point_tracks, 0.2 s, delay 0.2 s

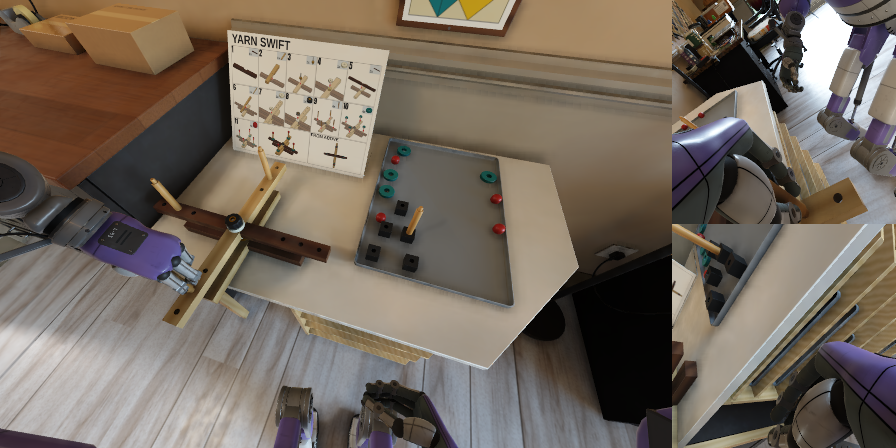R 59 285 388, -93 -21 32, 35 -18 92, 4, tips 15 37 125, 21 56 125, 4 56 125, -12 57 122. L -264 98 398, 0 55 83, -98 -17 12, 6, tips 16 -36 124, 24 -55 125, 6 -57 125, -10 -42 57. Base. Head 7 56. Camera 493, 0 -56 -83
0: (449.9, 431.7, 0.351)
1: (369.3, 402.9, 0.377)
2: (372.5, 390.2, 0.400)
3: (0.015, 0.037, 0.125)
4: (0.021, 0.056, 0.125)
5: (0.004, 0.056, 0.125)
6: (-0.012, 0.057, 0.122)
10: (125.4, 247.7, 0.298)
11: (171.3, 279.6, 0.400)
12: (185.1, 282.6, 0.397)
13: (0.016, -0.036, 0.124)
14: (0.024, -0.055, 0.125)
15: (0.006, -0.057, 0.125)
16: (-0.010, -0.042, 0.057)
base: (0.000, 0.000, 0.000)
head: (0.118, 0.980)

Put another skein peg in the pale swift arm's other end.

0: (449.9, 431.7, 0.351)
1: (369.4, 402.7, 0.377)
2: (372.5, 390.3, 0.399)
3: (0.016, 0.038, 0.124)
5: (0.004, 0.057, 0.125)
10: (128.7, 249.7, 0.303)
11: (174.7, 281.1, 0.404)
12: (185.3, 283.4, 0.402)
13: (0.017, -0.044, 0.122)
14: (0.023, -0.051, 0.124)
15: (0.006, -0.054, 0.124)
head: (0.119, 0.980)
